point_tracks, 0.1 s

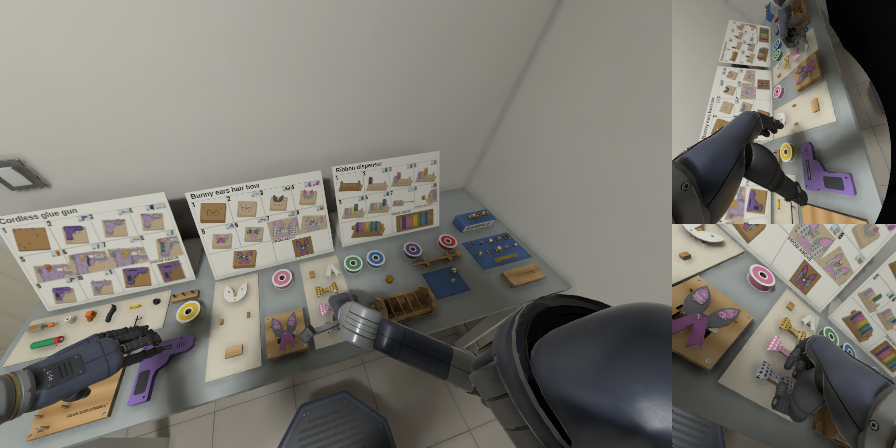R 8 279 636, 3 76 65, -26 -62 74, 10, tips 17 29 107, 18 65 108, 6 43 74, -10 40 66, -22 39 60. L -414 281 435, -24 50 83, -75 45 -48, 96, tips 15 12 123, 21 -106 124, 4 -106 125, -13 -107 122, -28 -104 102. Base. Camera 688, 0 -69 -73
0: (336.9, 298.1, 0.558)
1: (339.3, 326.3, 0.625)
2: (336.4, 316.2, 0.647)
3: (0.017, 0.029, 0.107)
4: (0.018, 0.065, 0.108)
5: (0.006, 0.043, 0.074)
6: (-0.010, 0.040, 0.066)
7: (-0.022, 0.039, 0.060)
10: (76.8, 371.2, 0.334)
11: (83.1, 392.1, 0.407)
12: (155.8, 346.5, 0.462)
13: (0.015, 0.012, 0.123)
14: (0.021, -0.106, 0.124)
15: (0.004, -0.106, 0.125)
16: (-0.013, -0.107, 0.122)
17: (-0.028, -0.104, 0.102)
base: (0.000, 0.000, 0.000)

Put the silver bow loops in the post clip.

0: (336.9, 301.9, 0.569)
1: (339.4, 329.1, 0.635)
2: (336.5, 319.1, 0.657)
3: (0.017, 0.029, 0.106)
5: (0.006, 0.043, 0.075)
6: (-0.010, 0.040, 0.067)
7: (-0.021, 0.039, 0.059)
10: (77.0, 371.1, 0.335)
11: (83.2, 392.0, 0.407)
12: (155.9, 346.4, 0.463)
